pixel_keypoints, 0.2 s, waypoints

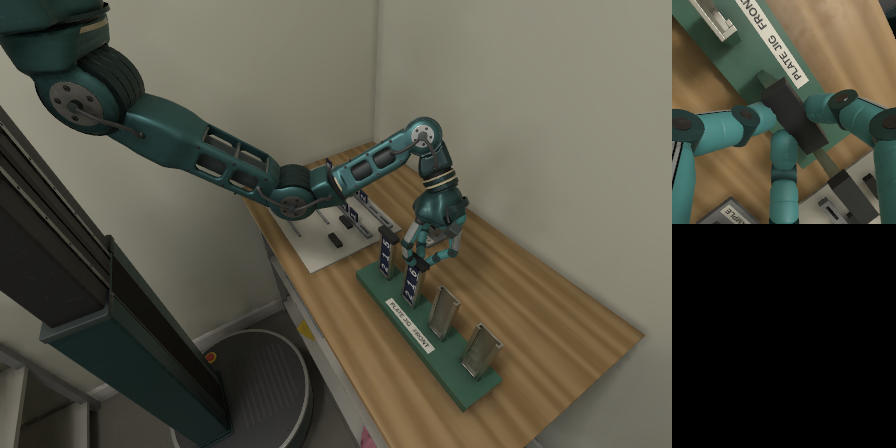R 177 69 655, -15 86 49, -82 -39 42, 17, tips 0 -14 149, 21 12 152, -10 6 149. Base. Camera 1551, -5 -72 -69

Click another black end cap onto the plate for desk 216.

R596476483589552503578546495t500505498i483490492m508496495 B500500500
